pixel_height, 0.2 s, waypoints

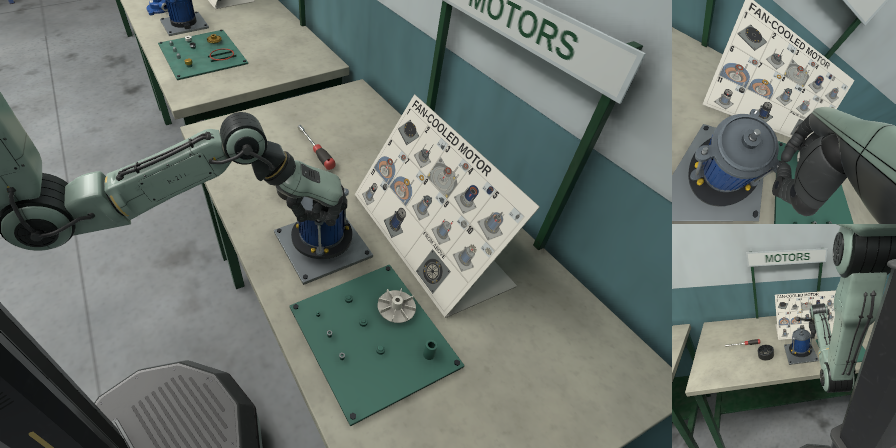R -37 690 671, 0 100 0, 100 0 10, 0, tips 22 44 129, 25 67 130, 8 54 76, -13 52 67. Base. Camera 835, 0 72 69, 100 0 0

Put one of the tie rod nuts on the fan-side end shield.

R318219144500555500501t502510495i502490495m500499501r500499500 B499500500
